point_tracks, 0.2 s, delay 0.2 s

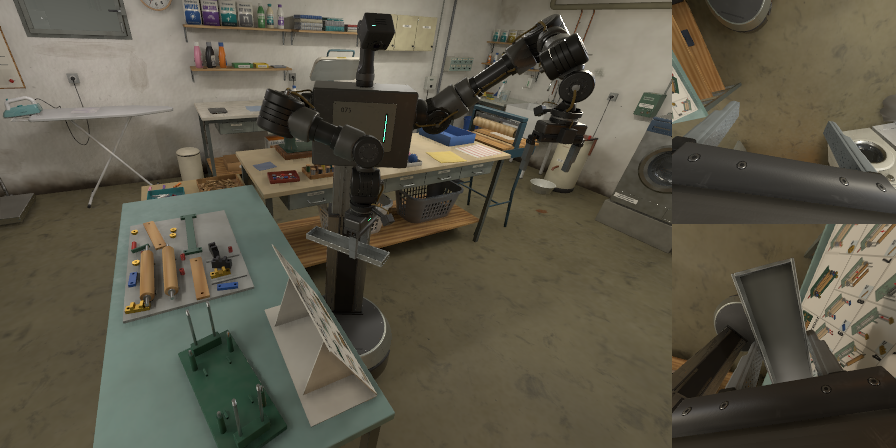R 65 70 943, -4 85 52, -51 43 -75, 56. L 582 -161 913, -5 86 52, 100 4 3, 110. Base. Camera 1668, 5 -85 -52
0: (361.0, 211.1, 0.880)
1: (363.4, 241.2, 0.971)
2: (351.4, 254.0, 0.915)
10: (561.5, 121.7, 0.851)
11: (566.8, 166.3, 0.915)
12: (521.2, 164.4, 0.910)
base: (0.000, 0.000, 0.000)

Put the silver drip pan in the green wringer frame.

0: (360.8, 212.5, 0.877)
1: (362.2, 243.5, 0.964)
2: (352.3, 254.2, 0.917)
10: (562.3, 122.7, 0.846)
11: (567.5, 167.4, 0.911)
12: (521.7, 165.5, 0.906)
base: (0.069, -0.003, -0.088)
